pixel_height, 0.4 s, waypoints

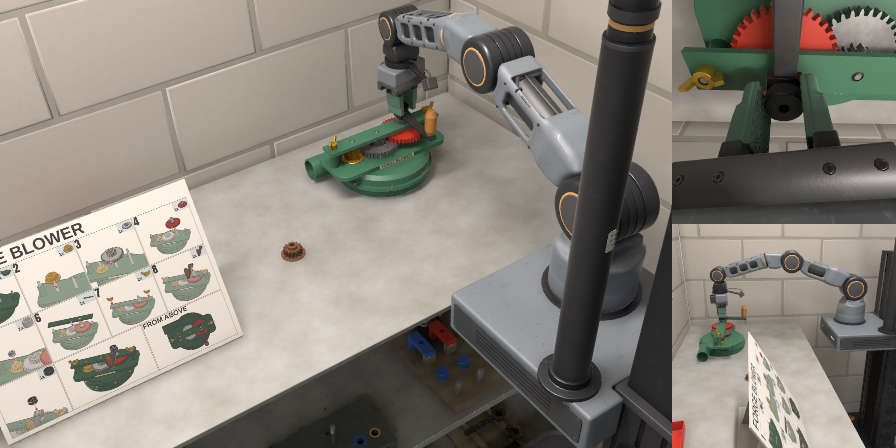R 85 858 1495, 0 100 0, -73 0 -68, 28. Base. Camera 1015, -4 62 78, 100 7 0

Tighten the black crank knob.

R401104157500511500515 B500500500
